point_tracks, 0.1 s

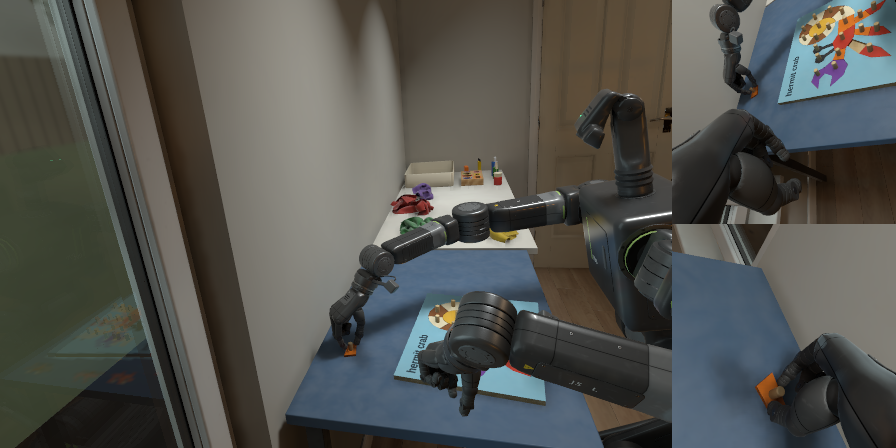R 37 304 1058, 11 95 30, -90 22 -36, 9, tips 15 30 124, 15 63 125, 6 43 74, -10 40 66, -22 40 59. L 195 280 661, 11 94 31, 19 28 -94, 12, tips 15 -27 124, 16 -66 125, 7 -44 74, -10 -40 66, -22 -39 60. Base. Camera 639, -11 -95 -30
0: (344.3, 300.0, 1.022)
1: (354.3, 339.8, 1.063)
2: (344.3, 343.5, 1.053)
3: (0.015, 0.030, 0.124)
4: (0.015, 0.063, 0.125)
5: (0.006, 0.043, 0.074)
6: (-0.010, 0.040, 0.066)
7: (-0.022, 0.040, 0.059)
10: (455.0, 332.9, 0.624)
11: (461.7, 404.7, 0.645)
12: (452.2, 390.9, 0.676)
13: (0.015, -0.027, 0.124)
14: (0.016, -0.066, 0.125)
15: (0.007, -0.044, 0.074)
16: (-0.010, -0.040, 0.066)
17: (-0.022, -0.039, 0.060)
base: (0.000, 0.000, 0.000)

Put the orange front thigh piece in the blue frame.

0: (344.6, 301.1, 1.022)
1: (353.3, 341.3, 1.062)
2: (345.6, 344.1, 1.054)
3: (0.015, 0.033, 0.124)
4: (0.016, 0.058, 0.126)
7: (-0.021, 0.040, 0.059)
10: (455.1, 332.8, 0.624)
11: (461.8, 404.5, 0.645)
12: (452.3, 390.9, 0.676)
17: (-0.021, -0.039, 0.059)
